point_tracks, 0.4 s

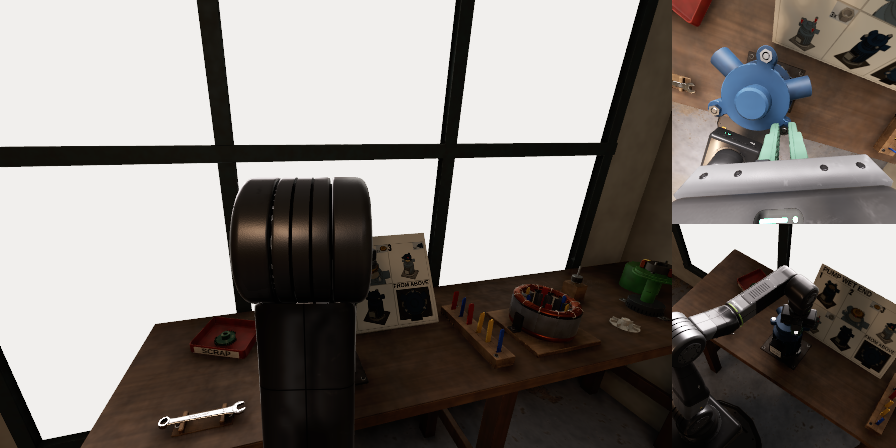R 37 178 655, 0 95 31, 81 -18 56, 12. Base. Camera 1350, 0 -95 -30
0: (351.4, 251.5, 0.618)
1: (345.3, 300.3, 0.646)
2: (355.7, 295.8, 0.664)
base: (0.000, 0.000, 0.000)

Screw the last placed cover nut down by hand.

0: (351.7, 251.9, 0.618)
1: (346.6, 297.7, 0.657)
2: (354.8, 299.2, 0.652)
